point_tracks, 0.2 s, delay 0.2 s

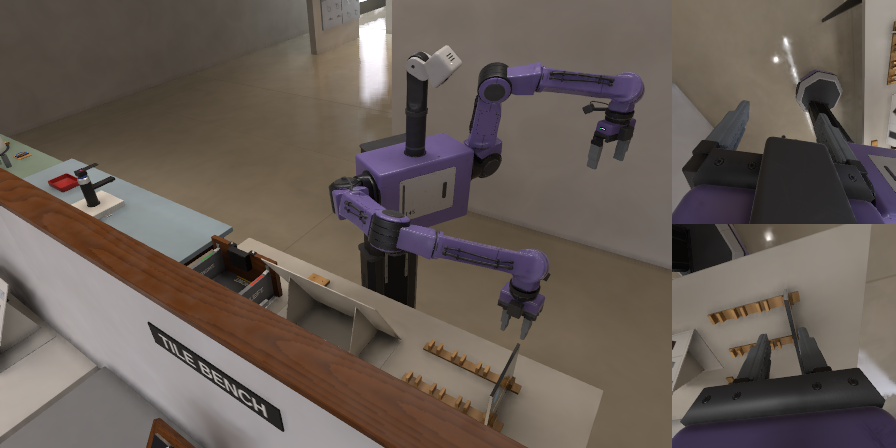R 461 271 1200, 4 83 55, 77 33 -55, 40. L 790 -188 1359, 7 83 56, -92 27 -29, 94. Base. Camera 1157, -6 -83 -56
0: (521.8, 292.9, 1.134)
1: (502.3, 322.6, 1.217)
2: (525.1, 333.0, 1.184)
10: (616.1, 119.8, 1.292)
11: (590.2, 163.3, 1.343)
12: (619.3, 154.4, 1.376)
base: (0.000, 0.000, 0.000)

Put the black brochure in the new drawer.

0: (527.2, 301.1, 1.154)
1: (508.1, 329.8, 1.237)
2: (531.2, 339.3, 1.206)
10: (616.1, 119.8, 1.292)
11: (590.1, 163.3, 1.343)
12: (619.3, 154.4, 1.376)
